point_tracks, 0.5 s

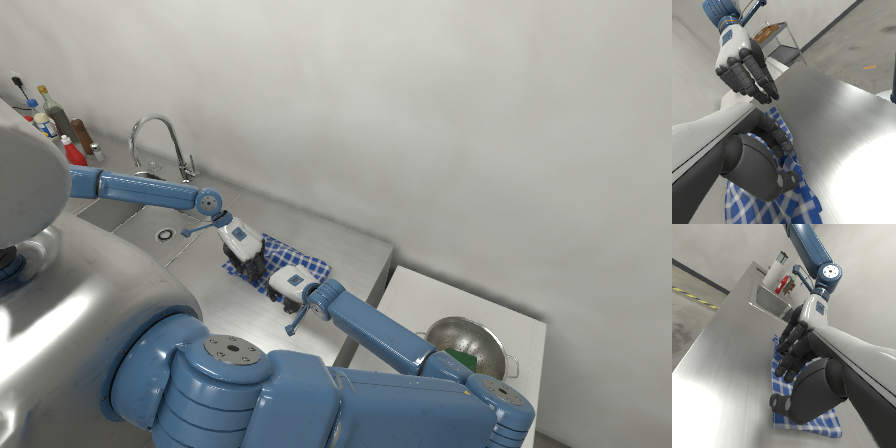R -167 240 1163, -21 52 83, -66 -70 28, 30, tips 21 41 176, 33 92 178, 9 92 178, -14 57 94, -30 56 84. L -305 164 1275, -3 70 71, -84 -40 36, 36, tips 21 -38 177, 34 -95 178, 9 -95 178, -14 -57 93, -30 -56 83. Camera 1149, 3 -69 -72
0: (284.8, 285.5, 1.064)
1: (286.0, 306.7, 1.156)
2: (276.0, 294.4, 1.170)
3: (0.021, 0.041, 0.176)
4: (0.033, 0.092, 0.178)
5: (0.009, 0.092, 0.178)
6: (-0.014, 0.057, 0.094)
7: (-0.030, 0.056, 0.084)
10: (239.8, 248.0, 1.190)
11: (238.9, 267.5, 1.285)
12: (251.3, 274.9, 1.265)
13: (0.021, -0.038, 0.177)
14: (0.034, -0.095, 0.178)
15: (0.009, -0.095, 0.178)
16: (-0.014, -0.057, 0.093)
17: (-0.030, -0.056, 0.083)

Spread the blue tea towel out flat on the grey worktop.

0: (282.2, 282.7, 1.061)
1: (283.6, 304.2, 1.153)
2: (273.6, 291.8, 1.167)
3: (0.021, 0.040, 0.176)
10: (239.2, 245.3, 1.181)
11: (238.5, 265.2, 1.276)
12: (250.7, 272.4, 1.257)
14: (0.034, -0.094, 0.178)
15: (0.009, -0.094, 0.178)
16: (-0.014, -0.057, 0.094)
17: (-0.030, -0.055, 0.085)
